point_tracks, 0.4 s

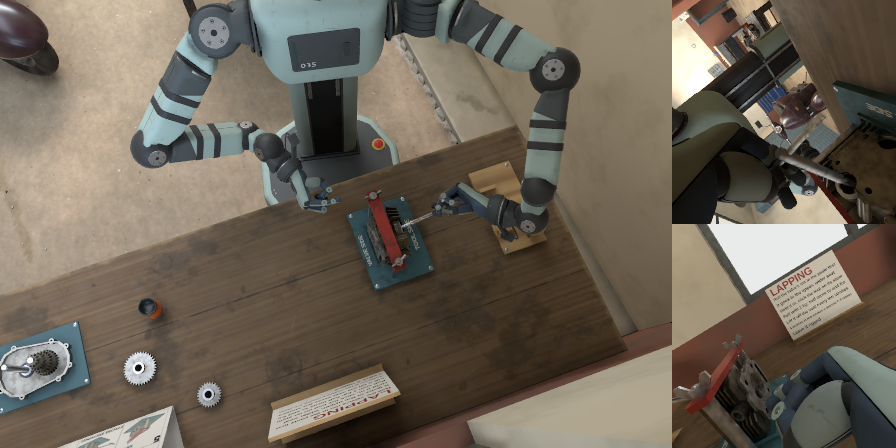R 1 -55 1315, 98 20 9, -16 94 -28, 0, tips 17 37 67, 15 40 104, 5 37 62, -8 34 55. L 219 -29 1258, -91 37 20, 28 88 -38, 0, tips 12 -52 97, 19 -36 103, 4 -25 95, -9 -37 47. Base. Camera 1335, -2 -31 -95
0: (283.8, 188.5, 1.304)
1: (335.9, 194.9, 1.318)
2: (334.5, 203.0, 1.312)
3: (0.017, 0.037, 0.067)
4: (0.015, 0.040, 0.104)
5: (0.005, 0.037, 0.062)
6: (-0.008, 0.034, 0.055)
10: (486.9, 188.6, 1.234)
11: (436.2, 213.7, 1.254)
12: (433.0, 205.8, 1.262)
13: (0.012, -0.052, 0.097)
14: (0.019, -0.036, 0.103)
15: (0.004, -0.025, 0.095)
16: (-0.009, -0.037, 0.047)
base: (0.000, 0.000, 0.000)

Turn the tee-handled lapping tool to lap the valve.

0: (284.1, 188.0, 1.304)
1: (336.2, 194.4, 1.318)
2: (334.8, 202.5, 1.312)
3: (0.018, 0.037, 0.068)
10: (487.2, 183.5, 1.237)
11: (436.4, 208.1, 1.255)
12: (434.1, 202.0, 1.269)
13: (0.019, -0.072, 0.082)
14: (0.014, -0.021, 0.094)
15: (0.003, -0.023, 0.094)
16: (-0.009, -0.036, 0.047)
